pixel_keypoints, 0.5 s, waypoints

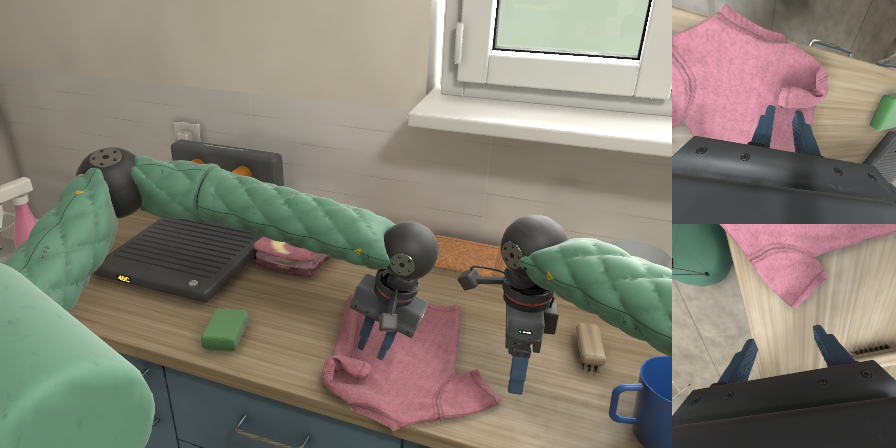R 273 215 940, 2 88 47, 25 -46 85, 79. L 63 207 1049, -23 80 55, -88 -41 23, 26. Camera 744, -2 -88 -47

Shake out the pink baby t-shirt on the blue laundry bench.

R687612500677743500677679500 L555637518521696518544717520
